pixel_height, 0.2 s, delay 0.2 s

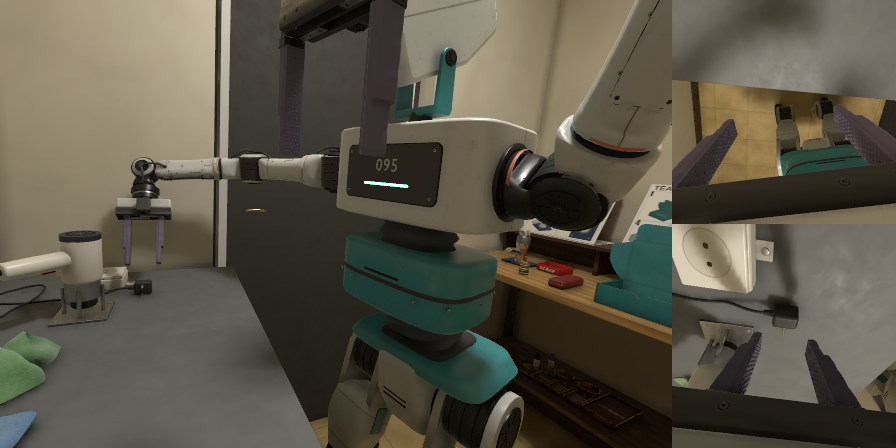R -489 261 820, 20 88 -43, 91 0 42, 58. L -14 -29 340, 0 100 0, -63 0 78, 128. Base. Camera 351, 1 16 99, 100 -7 0

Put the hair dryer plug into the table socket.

R142263080500500500500 L324143380 B500500500
